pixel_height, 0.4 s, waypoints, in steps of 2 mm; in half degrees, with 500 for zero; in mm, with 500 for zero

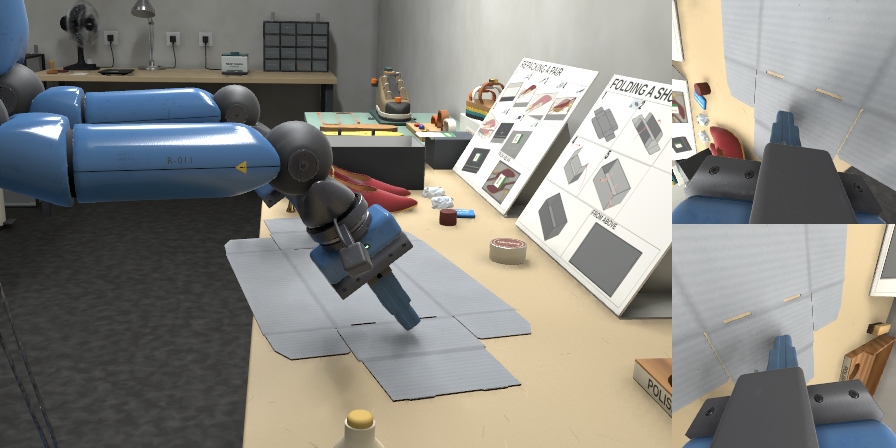R 84 328 793, 55 82 15, 79 -57 23, 0. L -27 328 1177, 55 82 16, -79 57 -22, 0. Camera 1158, 0 27 96, 100 -2 0

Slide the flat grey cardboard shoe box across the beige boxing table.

R404326408 L315230408
